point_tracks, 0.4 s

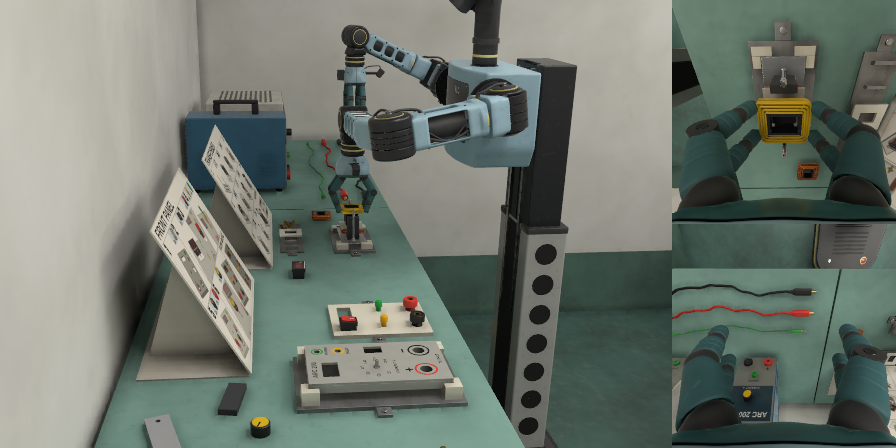R 56 -351 2255, -1 95 31, 11 31 -95, 112, tips 19 -66 131, 19 66 131, -19 66 131, -19 -66 131. L 40 -47 1864, -1 95 31, -100 1 -7, 53, tips 19 35 131, 19 -34 131, -19 -34 131, -19 35 131. Base. Camera 635, 1 -95 -31
0: (353.7, 69.5, 2.218)
1: (350.5, 105.7, 2.317)
2: (356.0, 112.6, 2.193)
3: (0.019, -0.066, 0.131)
4: (0.019, 0.066, 0.131)
5: (-0.019, 0.066, 0.131)
6: (-0.019, -0.066, 0.131)
10: (351.6, 158.5, 1.826)
11: (336.6, 204.8, 1.861)
12: (365.0, 204.4, 1.866)
13: (0.019, 0.035, 0.131)
14: (0.019, -0.034, 0.131)
15: (-0.019, -0.034, 0.131)
16: (-0.019, 0.035, 0.131)
base: (0.000, 0.000, 0.000)

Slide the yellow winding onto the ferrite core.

0: (353.8, 69.5, 2.218)
1: (350.5, 105.7, 2.317)
2: (356.0, 112.6, 2.193)
10: (351.5, 162.4, 1.828)
11: (339.4, 208.5, 1.864)
12: (362.0, 208.2, 1.868)
13: (0.019, 0.026, 0.129)
14: (0.019, -0.017, 0.128)
15: (-0.019, -0.016, 0.128)
16: (-0.019, 0.017, 0.128)
